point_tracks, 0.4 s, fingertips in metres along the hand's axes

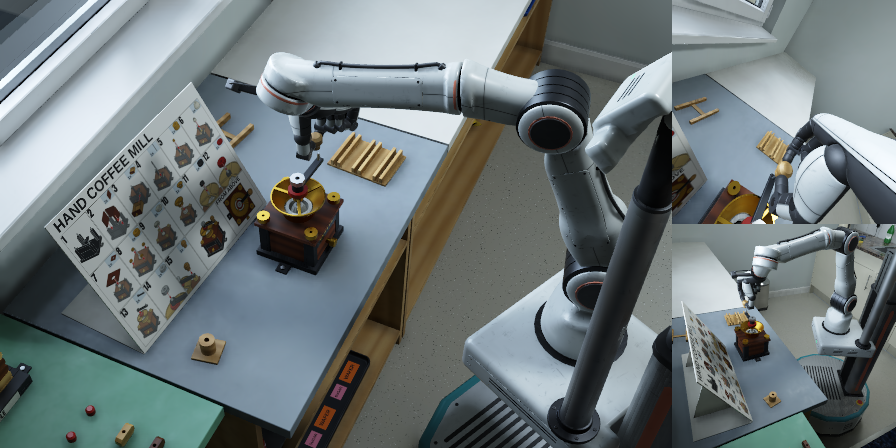R -36 -151 1740, 1 66 75, 42 -69 59, 10, tips 24 43 154, 25 86 157, 9 64 89, -15 60 80, -31 59 73. Base. Camera 1389, -1 -67 -74
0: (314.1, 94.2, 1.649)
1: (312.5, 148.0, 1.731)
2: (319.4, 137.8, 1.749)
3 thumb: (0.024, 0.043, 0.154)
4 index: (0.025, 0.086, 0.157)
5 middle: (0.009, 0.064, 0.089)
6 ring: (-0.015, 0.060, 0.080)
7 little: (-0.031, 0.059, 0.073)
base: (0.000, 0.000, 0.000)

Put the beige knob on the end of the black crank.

0: (316.0, 100.5, 1.659)
1: (314.9, 151.9, 1.744)
2: (319.5, 145.2, 1.756)
3 thumb: (0.026, 0.051, 0.151)
4 index: (0.026, 0.079, 0.153)
5 middle: (0.009, 0.063, 0.090)
7 little: (-0.030, 0.059, 0.073)
